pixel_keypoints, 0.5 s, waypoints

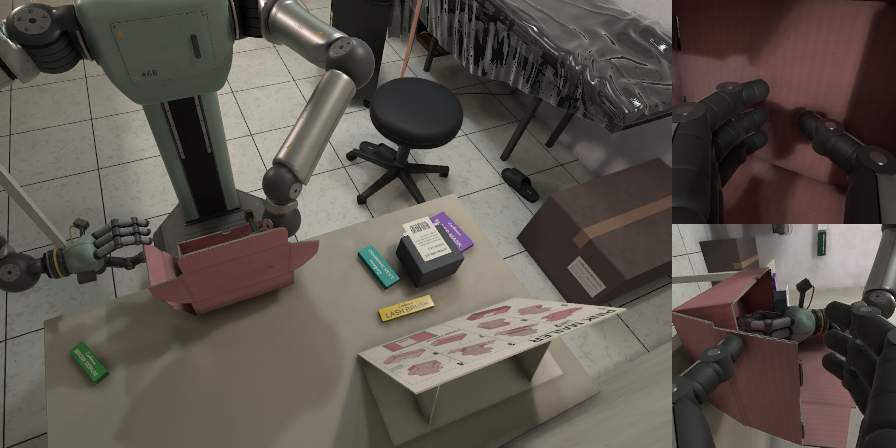R -407 43 877, 91 -22 36, 16 -60 -79, 63, tips 0 -42 145, 23 39 147, 0 39 146, -23 39 147. L -215 111 975, -46 51 72, 81 -7 58, 21, tips 0 19 143, 23 -20 147, 0 -20 147, -23 -20 147. Base. Camera 898, 7 -58 -81

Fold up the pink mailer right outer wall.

R273579546335558512318534513t500501500i500500500m500501500r500500500 L428536516424567523397573507t500529505i500500500m500501499r500500500 B500500500
